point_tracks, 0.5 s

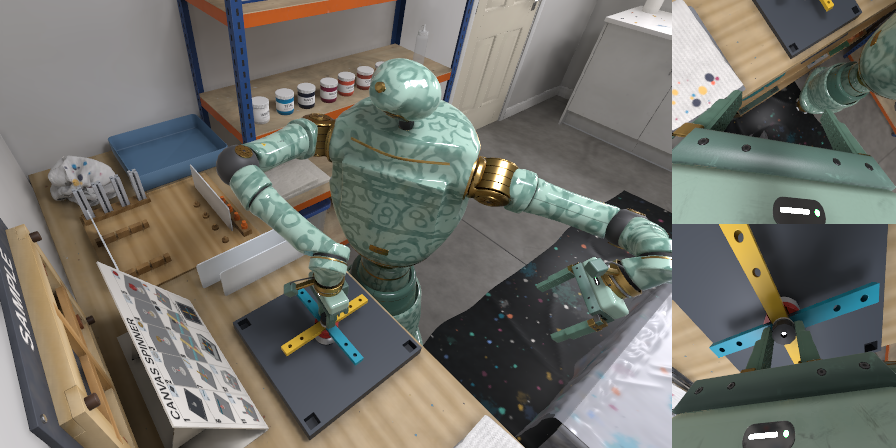R -22 223 966, -4 73 68, -47 -62 63, 31. L 434 173 809, -59 53 61, 13 -68 72, 110. Base. Camera 934, 4 -73 -68
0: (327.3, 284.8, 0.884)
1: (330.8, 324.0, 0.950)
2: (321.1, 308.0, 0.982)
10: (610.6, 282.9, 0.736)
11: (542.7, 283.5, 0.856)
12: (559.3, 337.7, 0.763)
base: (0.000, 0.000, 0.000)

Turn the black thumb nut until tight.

0: (328.0, 285.2, 0.885)
1: (335.9, 323.1, 0.955)
2: (316.5, 308.5, 0.981)
10: (610.7, 282.6, 0.737)
11: (542.7, 283.3, 0.856)
12: (559.4, 337.4, 0.763)
